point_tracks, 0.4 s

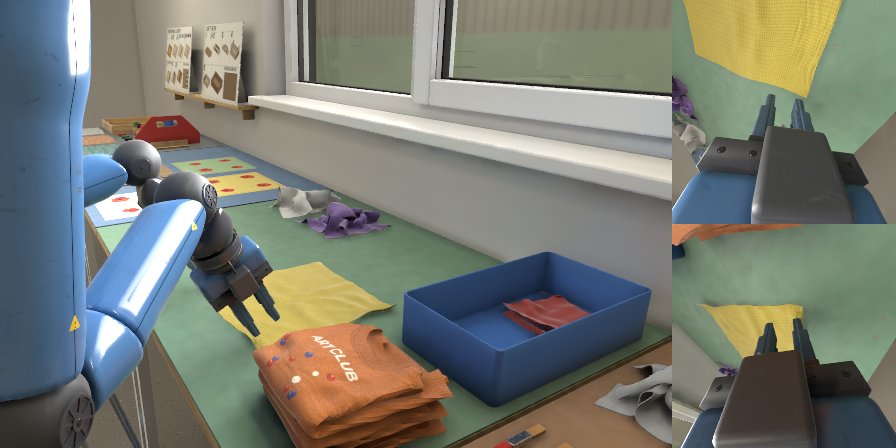R -111 139 789, 34 75 57, -76 57 -30, 26. L -241 74 982, 37 78 51, -76 57 -32, 26. Base. Camera 1209, 0 -95 -32
0: (222.6, 259.5, 0.721)
1: (272.2, 307.7, 0.796)
2: (247.2, 327.1, 0.783)
10: (169.4, 212.0, 0.921)
11: (193.4, 270.9, 0.975)
12: (214.3, 256.1, 0.990)
base: (0.000, 0.000, 0.000)

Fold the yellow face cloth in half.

0: (262.4, 242.6, 0.757)
1: (299.1, 301.2, 0.822)
2: (271.5, 317.4, 0.802)
10: (205.2, 202.9, 0.944)
11: (215.0, 265.5, 0.988)
12: (238.8, 253.4, 1.008)
